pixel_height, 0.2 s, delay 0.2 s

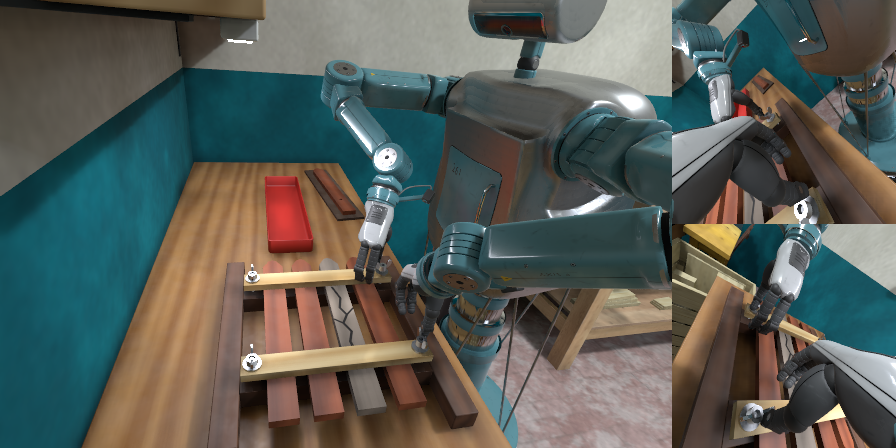R 106 431 611, 0 100 1, -41 0 -91, 44, tips 14 13 125, 21 72 125, 4 73 125. L 171 431 480, 1 100 0, 23 0 -97, 42, tips 18 -16 125, 21 -72 125, 4 -72 125. Base. Camera 520, 4 47 88, 100 -8 0

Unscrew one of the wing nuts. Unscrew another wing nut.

R387271090499500500490t501511499i500500501m500500500 L407328090500500501492t496492499i500500500m500500500 B500500500
